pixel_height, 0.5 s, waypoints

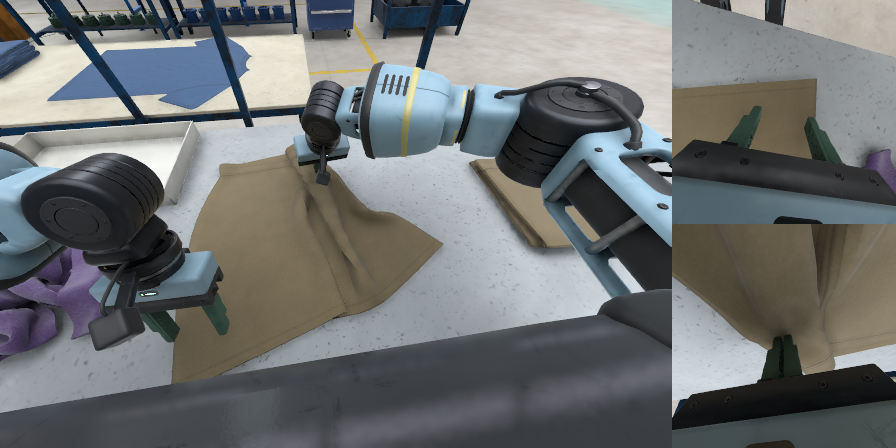R -44 389 452, -13 91 40, -96 -1 -28, 3. L -200 349 63, 4 94 -35, -99 0 -13, 61. Base. Head -8 55. Camera 410, 0 82 57, 100 0 0

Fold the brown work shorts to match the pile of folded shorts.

R371162016500514499504 L196326060 B500500500
